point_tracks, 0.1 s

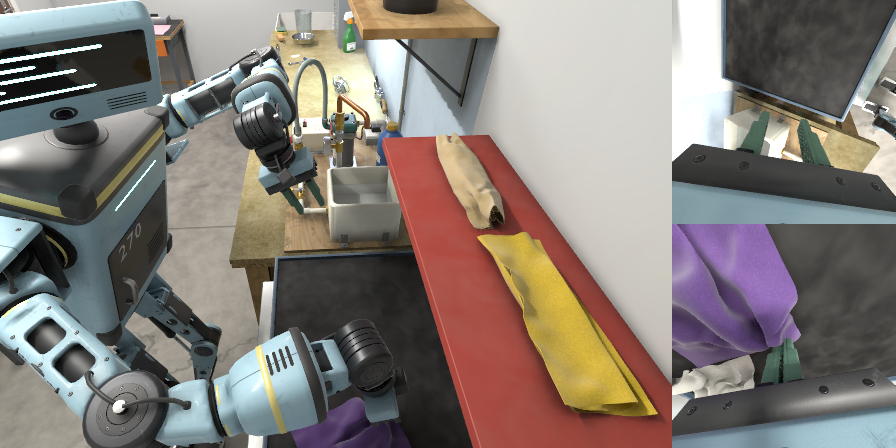R 98 331 695, 29 70 66, -7 -67 74, 2. L -58 -44 845, 41 66 63, -91 34 24, 40. Base. Camera 746, 0 -74 -67
0: (374.9, 377.3, 0.616)
1: (390.6, 412.4, 0.687)
2: (388.5, 399.9, 0.703)
10: (281.4, 161.4, 0.770)
11: (296.5, 207.7, 0.852)
12: (321.1, 197.9, 0.838)
base: (0.000, 0.000, 0.000)

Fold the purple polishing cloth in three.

0: (377.6, 364.9, 0.634)
1: (394.7, 400.9, 0.703)
2: (392.3, 387.6, 0.721)
10: (281.5, 161.5, 0.770)
11: (296.6, 207.8, 0.853)
12: (321.2, 198.0, 0.838)
